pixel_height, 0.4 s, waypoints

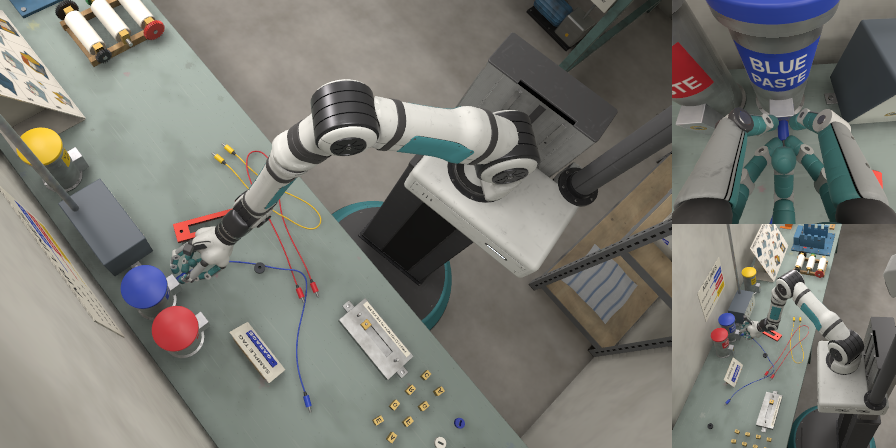R -163 1263 306, -61 67 -43, 10 60 79, 22, tips 0 -24 147, 23 -8 147, 2 12 147, 12 -17 93, -14 4 148. Base. Camera 1323, 15 93 33, 99 -16 0

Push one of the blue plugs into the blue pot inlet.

R186271054498499503497t500500500i500500501m496483491r500500500l517495493 B501500501
